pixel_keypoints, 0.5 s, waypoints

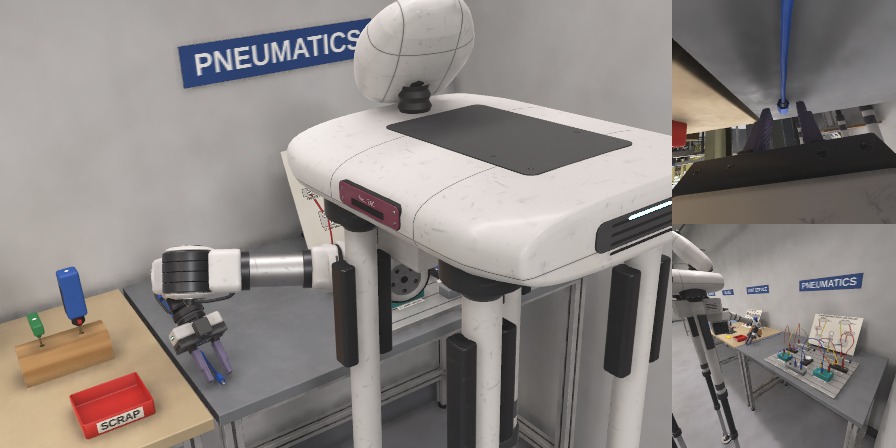R -250 315 1533, 49 84 -25, 78 -29 56, 34. Base. Camera 892, -6 -92 -39

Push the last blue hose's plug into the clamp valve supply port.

R357649501378725508387720495
